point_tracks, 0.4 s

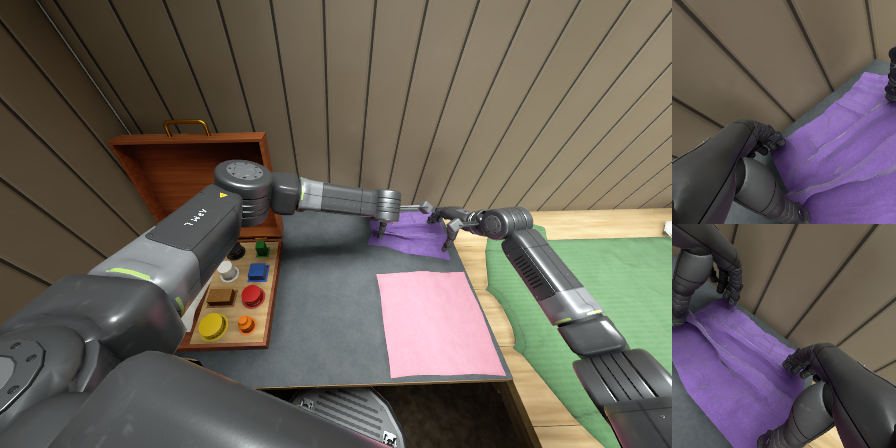R 312 29 726, -13 59 80, -15 -81 57, 88, tips 15 -5 124, 21 99 126, 4 98 125, -13 99 122, -27 96 107. L 140 -5 762, 4 61 79, -4 79 -61, 84, tips 15 2 125, 21 -96 126, 4 -98 125, -13 -98 122, -27 -95 107. Base. Head 18 48. Camera 1428, -1 -66 -75
0: (458.5, 207.4, 0.630)
1: (444.3, 247.9, 0.695)
2: (430.3, 218.4, 0.757)
3: (0.015, -0.005, 0.124)
4: (0.021, 0.099, 0.126)
5: (0.004, 0.098, 0.125)
6: (-0.013, 0.099, 0.122)
7: (-0.027, 0.096, 0.107)
10: (383.1, 195.2, 0.666)
11: (380.0, 234.7, 0.730)
12: (377.6, 209.0, 0.793)
13: (0.015, 0.002, 0.125)
14: (0.021, -0.096, 0.126)
15: (0.004, -0.098, 0.125)
16: (-0.013, -0.098, 0.122)
17: (-0.027, -0.095, 0.107)
base: (0.000, 0.000, 0.000)
head: (0.316, 0.839)

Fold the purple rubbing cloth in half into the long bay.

0: (457.4, 211.2, 0.637)
1: (443.4, 250.8, 0.702)
2: (429.6, 221.5, 0.763)
4: (0.021, 0.098, 0.126)
5: (0.004, 0.099, 0.125)
7: (-0.028, 0.099, 0.105)
10: (382.1, 199.6, 0.670)
11: (379.2, 238.3, 0.736)
12: (377.0, 211.0, 0.798)
13: (0.015, 0.005, 0.125)
14: (0.021, -0.098, 0.126)
15: (0.004, -0.099, 0.126)
16: (-0.013, -0.098, 0.121)
17: (-0.027, -0.098, 0.105)
